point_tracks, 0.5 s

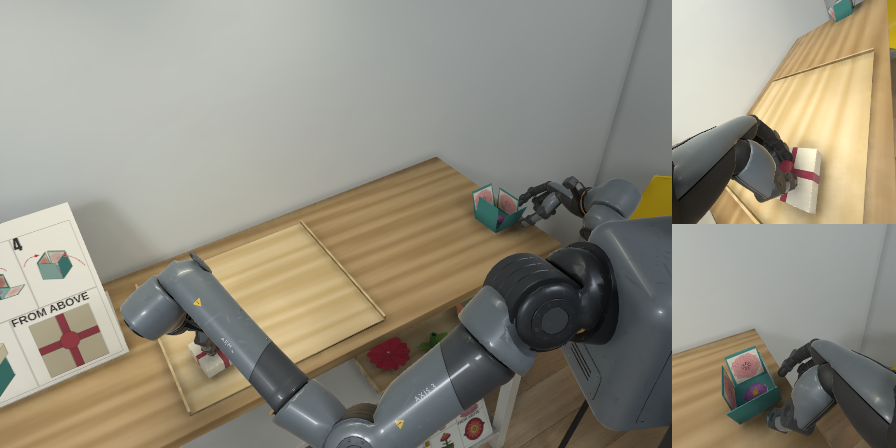R 432 -26 1275, -65 48 59, 22 -62 75, 30, tips 17 14 123, 26 78 125, 6 44 75, -13 40 67. L -219 211 1006, 6 78 62, -19 62 -76, 15, tips 17 -30 123, 25 -61 125, 6 -61 125, -13 -40 59. Camera 833, -5 -78 -63
0: (571.1, 184.2, 1.205)
1: (524.3, 218.3, 1.256)
2: (523.5, 205.1, 1.294)
3: (0.017, 0.014, 0.123)
4: (0.026, 0.078, 0.125)
5: (0.006, 0.044, 0.075)
6: (-0.013, 0.040, 0.067)
10: (199.9, 293.3, 0.931)
11: (210.2, 347.5, 0.993)
12: (217.0, 332.4, 1.020)
13: (0.017, -0.030, 0.123)
14: (0.025, -0.061, 0.125)
15: (0.006, -0.061, 0.125)
16: (-0.013, -0.040, 0.059)

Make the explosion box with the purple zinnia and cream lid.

0: (571.2, 184.2, 1.205)
1: (524.4, 218.3, 1.256)
2: (523.6, 205.0, 1.294)
3: (0.017, 0.014, 0.124)
10: (239.4, 248.0, 0.939)
11: (250.0, 301.9, 1.005)
12: (253.5, 293.9, 1.020)
13: (0.019, -0.044, 0.119)
14: (0.024, -0.053, 0.123)
15: (0.006, -0.054, 0.121)
16: (-0.013, -0.041, 0.057)
